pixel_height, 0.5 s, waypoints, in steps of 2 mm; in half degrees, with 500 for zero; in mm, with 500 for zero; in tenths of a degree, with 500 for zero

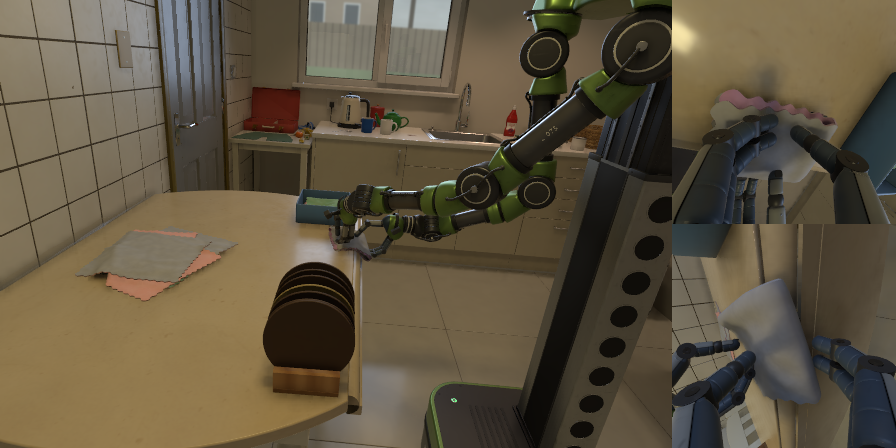R 133 569 1296, -83 56 -4, 56 83 2, 62, tips 0 -40 145, 12 39 146, -12 39 146. L 47 538 1273, -17 91 37, -38 -40 83, 13, tips 0 15 145, 12 -15 147, -12 -15 147. Base. Camera 1342, 2 36 93, 100 -6 0

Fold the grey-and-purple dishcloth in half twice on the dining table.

R363242387500500500501t500500500i500501500m500500500 L340235402500500500502t500500500i500500500m500498501 B500500500
